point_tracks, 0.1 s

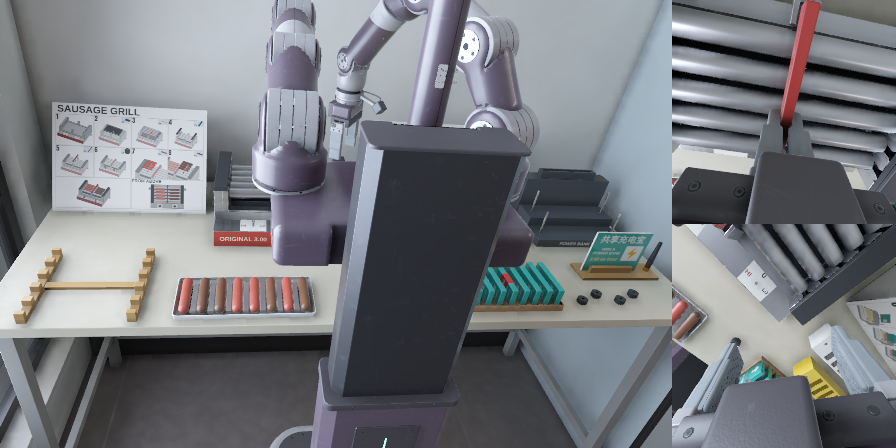R 18 -200 1270, -11 84 53, 39 -46 80, 94. L -148 -169 1404, -11 84 54, 99 2 16, 9. Base. Camera 1610, 10 -84 -53
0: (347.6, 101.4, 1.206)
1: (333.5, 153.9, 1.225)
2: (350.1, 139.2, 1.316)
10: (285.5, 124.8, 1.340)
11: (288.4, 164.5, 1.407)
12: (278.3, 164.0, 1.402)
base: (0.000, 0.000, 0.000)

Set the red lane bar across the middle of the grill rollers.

0: (347.6, 101.4, 1.206)
1: (333.5, 153.9, 1.224)
2: (350.1, 139.3, 1.316)
10: (285.5, 128.0, 1.345)
11: (286.8, 167.1, 1.412)
12: (279.7, 166.8, 1.409)
